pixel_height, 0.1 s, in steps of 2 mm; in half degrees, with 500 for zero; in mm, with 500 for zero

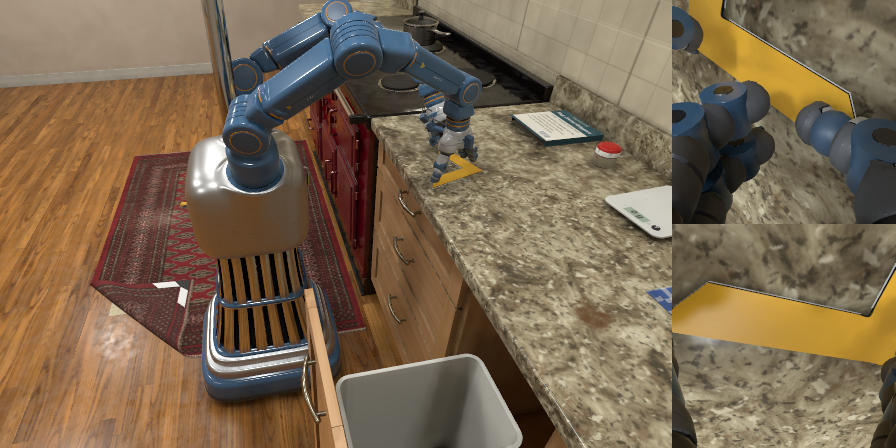R 314 592 1041, 8 99 7, 74 -10 66, 115, tips 0 -72 115, 15 70 118, -15 71 117. L 332 597 1180, 35 81 -47, -67 57 47, 12, tips 0 18 116, 15 -17 117, -15 -17 117. Camera 1548, 0 61 80, 100 1 0

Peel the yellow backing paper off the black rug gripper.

R451166474500500500500t500500500i500500500m500499500 L447144471500500500501t500500501i500500500m500500500
